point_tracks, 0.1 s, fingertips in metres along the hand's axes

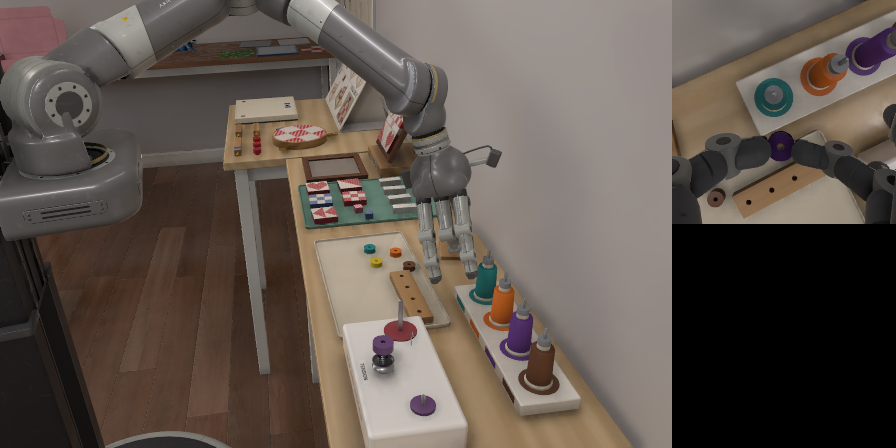R 218 35 1022, 33 90 29, -35 40 -85, 16, tips 0 -23 158, 30 96 176, 0 16 160, -30 94 176. Base. Camera 1485, -4 -89 -46
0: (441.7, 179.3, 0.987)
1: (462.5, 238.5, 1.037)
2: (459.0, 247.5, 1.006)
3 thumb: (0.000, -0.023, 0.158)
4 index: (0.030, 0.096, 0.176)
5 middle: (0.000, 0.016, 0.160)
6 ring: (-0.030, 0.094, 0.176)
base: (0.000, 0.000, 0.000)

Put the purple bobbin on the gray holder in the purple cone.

0: (459.1, 184.7, 0.940)
1: (479.8, 248.3, 0.984)
2: (477.9, 254.1, 0.966)
3 thumb: (0.000, -0.015, 0.154)
4 index: (0.030, 0.095, 0.176)
5 middle: (0.000, 0.005, 0.154)
